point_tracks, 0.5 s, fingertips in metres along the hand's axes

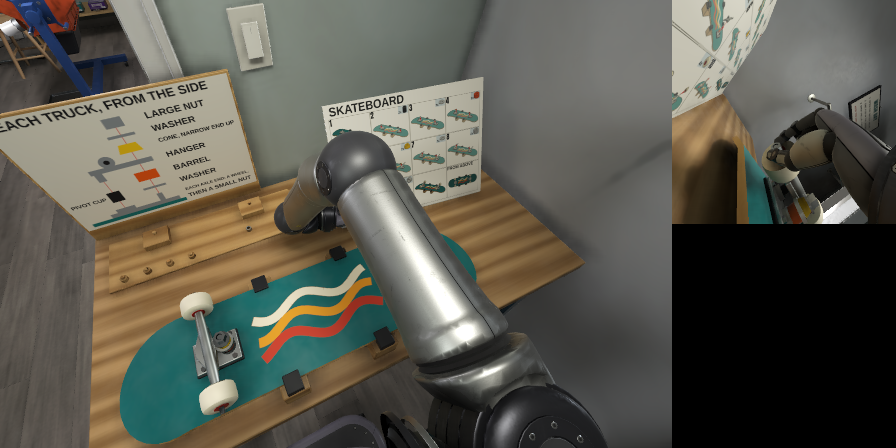R 102 -4 674, 74 46 49, 65 -65 -38, 2, tips 13 29 105, 14 50 106, 5 38 52, -8 36 47. Base. Head -25 52. Camera 635, 0 -62 -79
0: (341.3, 194.0, 0.615)
1: (377.3, 224.5, 0.678)
2: (384.5, 217.9, 0.670)
3 thumb: (0.013, 0.029, 0.105)
4 index: (0.014, 0.050, 0.106)
5 middle: (0.005, 0.038, 0.052)
6 ring: (-0.008, 0.036, 0.047)
base: (0.000, 0.000, 0.000)
head: (-0.435, 0.906)

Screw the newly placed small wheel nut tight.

0: (370.4, 173.4, 0.607)
1: (374.8, 223.5, 0.673)
2: (389.1, 217.0, 0.677)
3 thumb: (0.013, 0.020, 0.105)
4 index: (0.013, 0.059, 0.106)
5 middle: (0.005, 0.037, 0.056)
6 ring: (-0.008, 0.035, 0.050)
